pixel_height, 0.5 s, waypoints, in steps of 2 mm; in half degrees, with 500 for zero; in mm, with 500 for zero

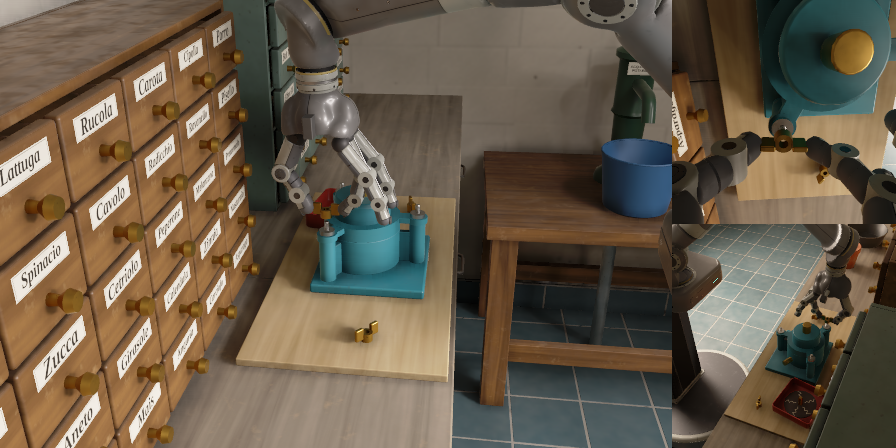R -26 451 1029, 4 100 -1, 97 -4 -24, 36, tips 0 -31 175, 30 94 176, 0 28 177, -30 95 176. Camera 1453, -1 43 90, 100 2 0

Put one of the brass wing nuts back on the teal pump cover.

R325209494500500500485t500510497i500501500m500483495r500500500
